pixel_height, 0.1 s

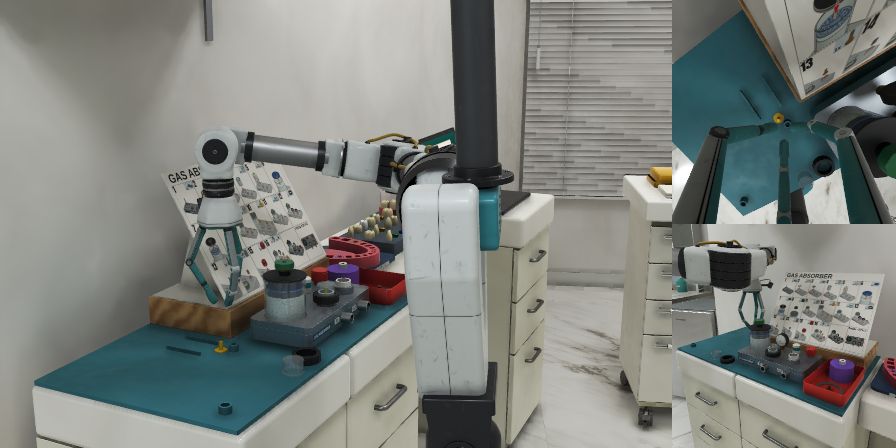R -221 551 1631, 1 100 0, 100 -1 2, 22, tips 0 -17 199, 15 9 200, -15 9 199. Base. Camera 665, 0 24 97, 100 1 0

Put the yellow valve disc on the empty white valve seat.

R218316079500488501499t500500500i500500500m500500500 B500500500
